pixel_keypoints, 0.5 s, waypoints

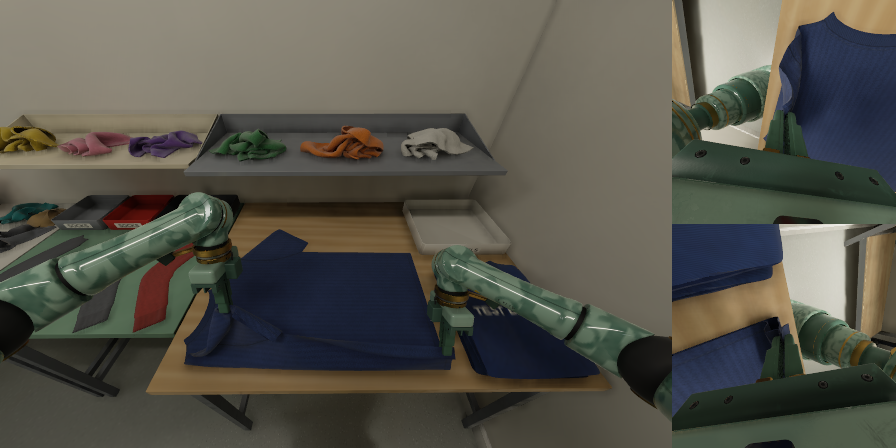R 261 294 533, 0 98 19, 0 19 -98, 4. L -245 180 497, 1 94 35, 0 -35 94, 4. Base. Head 0 40. Camera 640, 0 -76 -64

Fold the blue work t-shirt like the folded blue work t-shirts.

R606604559602670533605676547 L396535638406593631403599648 B500500500
